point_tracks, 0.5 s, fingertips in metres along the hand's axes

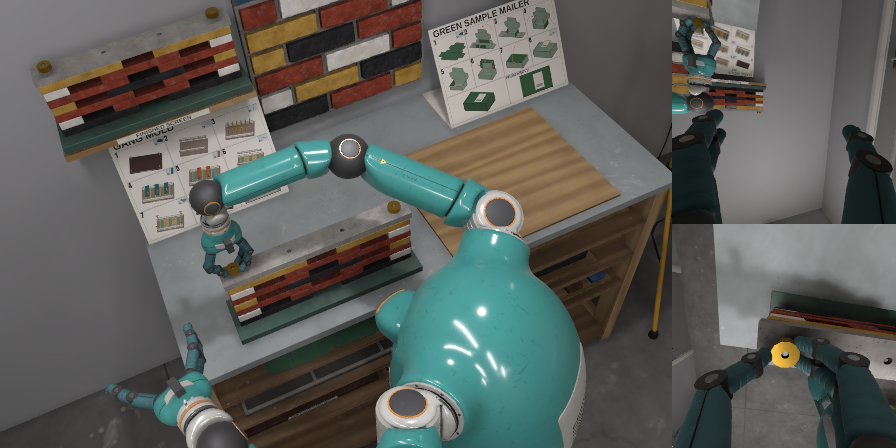R -235 98 1535, 10 64 76, 82 -48 31, 21, tips 0 -20 144, 12 18 146, -12 17 146. L -298 226 1114, -60 -37 71, -76 54 -36, 126, tips 0 75 145, 12 -74 147, -12 -74 147. Base. Camera 1421, -10 -65 -76
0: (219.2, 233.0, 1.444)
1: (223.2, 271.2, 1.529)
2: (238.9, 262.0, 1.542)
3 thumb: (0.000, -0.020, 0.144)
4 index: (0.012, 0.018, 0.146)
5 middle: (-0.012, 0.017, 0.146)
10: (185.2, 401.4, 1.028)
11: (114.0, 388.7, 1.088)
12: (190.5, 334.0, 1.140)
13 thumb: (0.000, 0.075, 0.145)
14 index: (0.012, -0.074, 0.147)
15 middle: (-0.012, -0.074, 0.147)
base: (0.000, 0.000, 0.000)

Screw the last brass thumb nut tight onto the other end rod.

0: (219.3, 231.6, 1.445)
1: (225.2, 273.3, 1.523)
2: (237.0, 257.5, 1.549)
3 thumb: (0.000, -0.024, 0.145)
4 index: (0.012, 0.023, 0.146)
5 middle: (-0.012, 0.022, 0.146)
10: (185.4, 401.1, 1.029)
11: (114.1, 388.4, 1.088)
12: (190.6, 333.8, 1.140)
